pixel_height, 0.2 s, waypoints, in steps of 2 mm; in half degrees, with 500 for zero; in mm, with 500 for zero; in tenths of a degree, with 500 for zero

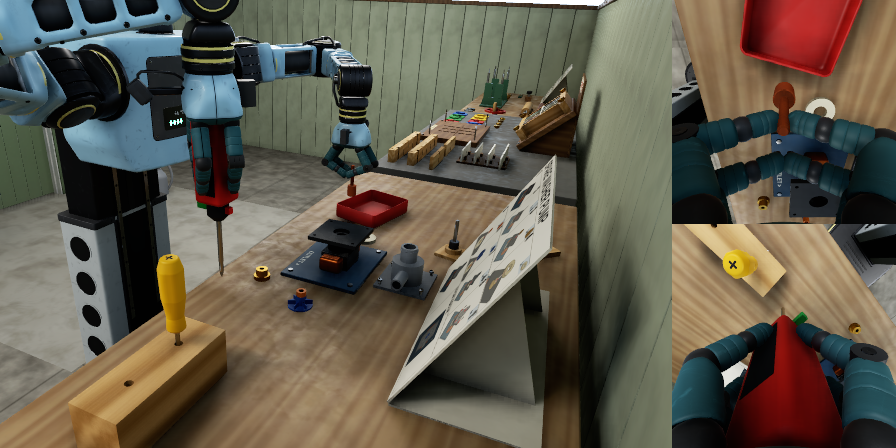R -143 204 607, 1 100 3, -35 -3 94, 17, tips 19 -16 129, 19 17 130, -19 18 130, -19 -17 130. L 46 354 1097, 1 100 -1, 91 -1 -41, 3, tips 19 9 109, 19 -10 109, -19 -6 107, -19 6 107. Base. Camera 1326, 2 39 92, 100 -5 0

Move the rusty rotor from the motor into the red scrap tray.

R215178562500500500485t499528483i502458469m500457469r500543468 L350176482501500500497t500497498i500506496m500503498r500498498 B500500500
